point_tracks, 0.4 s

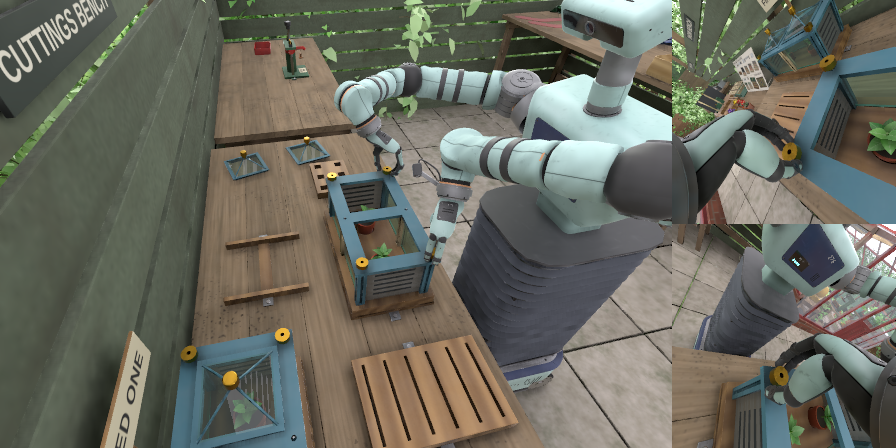R 135 -147 912, 1 73 69, 89 30 -33, 27, tips 12 20 104, 20 59 105, 5 60 106. L 198 56 696, 1 72 70, 29 -67 69, 23, tips 13 -22 104, 21 -57 106, 5 -58 105. Base. Camera 690, -1 -72 -69
0: (389.9, 127.0, 0.830)
1: (377.3, 166.0, 0.920)
2: (393.8, 170.3, 0.904)
3: (0.012, 0.020, 0.104)
4: (0.020, 0.059, 0.105)
5: (0.005, 0.060, 0.106)
10: (444.3, 206.1, 0.613)
11: (432.7, 242.7, 0.711)
12: (430.7, 258.0, 0.682)
13: (0.013, -0.022, 0.104)
14: (0.021, -0.057, 0.106)
15: (0.005, -0.058, 0.105)
base: (0.000, 0.000, 0.000)

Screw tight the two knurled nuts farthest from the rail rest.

0: (390.4, 126.9, 0.828)
1: (378.0, 170.4, 0.903)
2: (392.9, 165.9, 0.918)
5: (0.005, 0.059, 0.105)
10: (444.1, 205.7, 0.613)
11: (423.7, 243.9, 0.709)
12: (439.6, 256.5, 0.684)
13: (0.013, -0.023, 0.104)
15: (0.005, -0.059, 0.105)
